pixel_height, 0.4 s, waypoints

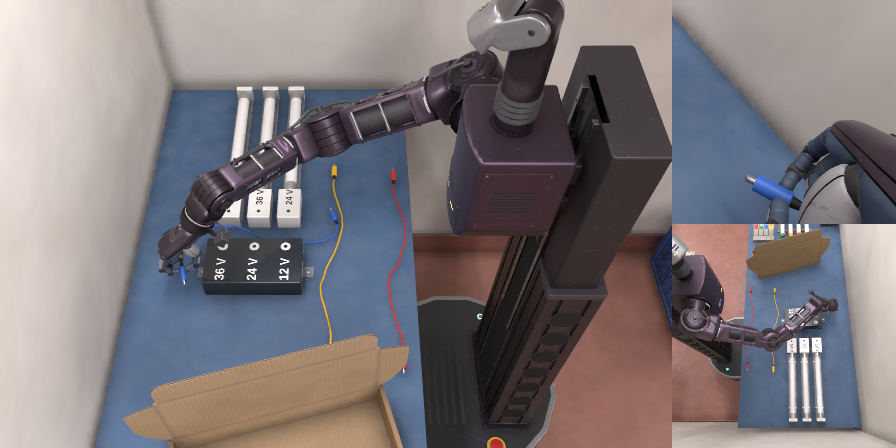R -320 1138 703, 3 99 -13, -95 -1 -30, 2, tips 15 29 90, 15 48 91, 5 38 52, -8 36 47, -18 35 43. Base. Camera 1211, -1 81 58, 100 1 0

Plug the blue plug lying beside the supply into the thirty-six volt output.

R188256098537463518499t501507497i501493496m500499501r500500500l501499501 B500500500
